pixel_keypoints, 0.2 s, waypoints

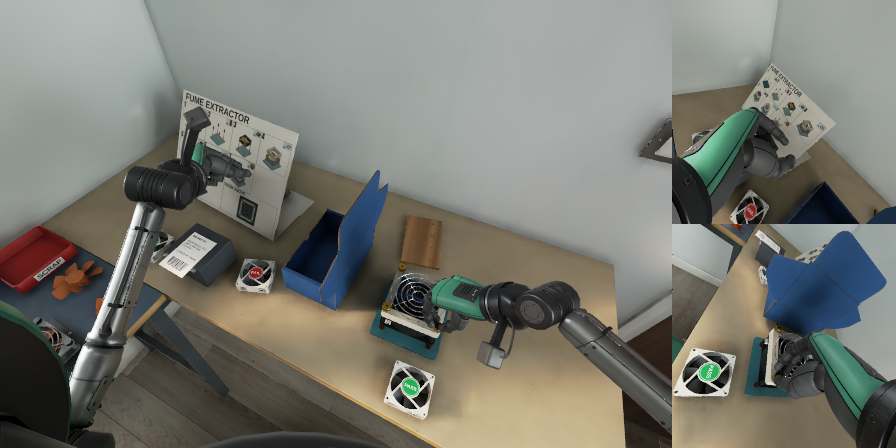R 195 188 622, -1 66 75, -71 -53 47, 3, tips 14 37 124, 24 56 125, 7 55 124, -10 40 66, -21 39 59. L -188 -109 644, 57 4 82, 68 55 -49, 8, tips 15 -31 124, 15 -63 125, 7 -44 75, -10 -40 66, -21 -39 60. Base. Head 15 48. Camera 711, 0 -67 -74

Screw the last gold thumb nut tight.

R618601508605660499599639512t501500500i500501500m500502502r500500500l500500500 L346395500409422498400410502t500501500i500501500m500500500r500500499l500500499 B500500500 E499500
